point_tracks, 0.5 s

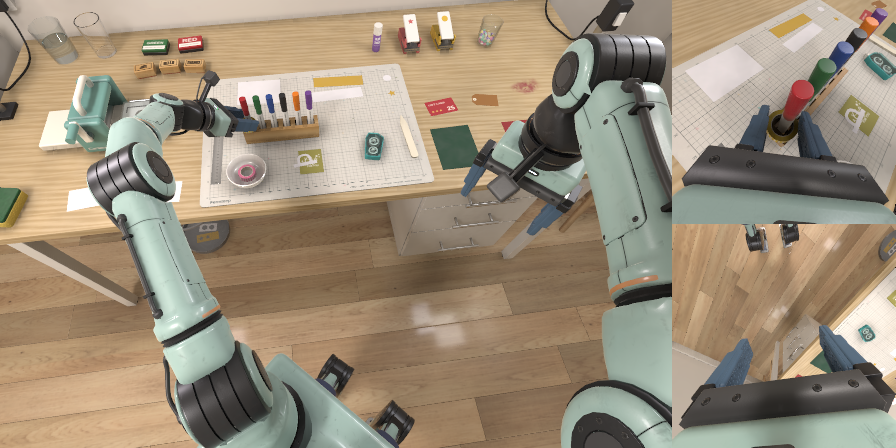R 239 -29 523, 0 46 89, -79 -54 28, 94. L -230 -270 946, 57 -16 81, 67 66 -34, 41. Camera 1528, 0 -46 -89
0: (544.3, 149.4, 0.416)
1: (539.4, 224.5, 0.507)
2: (466.1, 182.6, 0.539)
10: (206.9, 115.6, 0.849)
11: (253.3, 125.7, 0.935)
12: (239.4, 112.4, 0.956)

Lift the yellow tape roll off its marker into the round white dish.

10: (201.0, 103.5, 0.814)
11: (249.5, 114.9, 0.901)
12: (235.7, 101.9, 0.921)
